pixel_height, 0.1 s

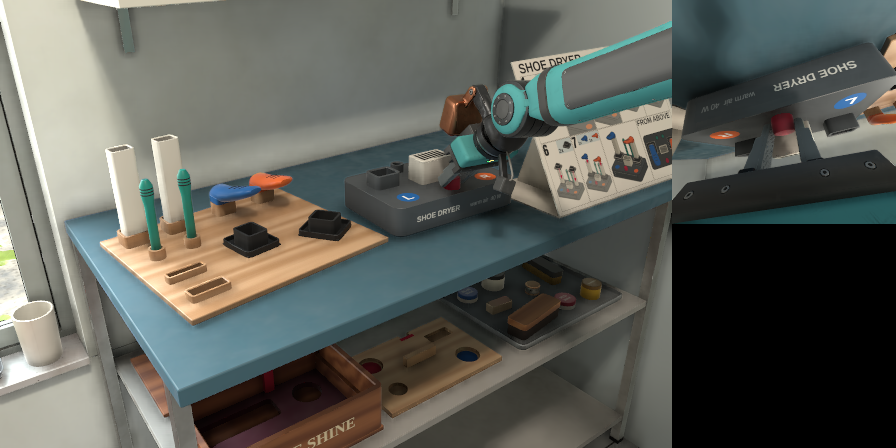R 202 390 1044, -35 71 61, -88 -4 -46, 29. Camera 471, -1 41 91, 100 3 0

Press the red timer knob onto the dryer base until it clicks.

R452178079499500500471
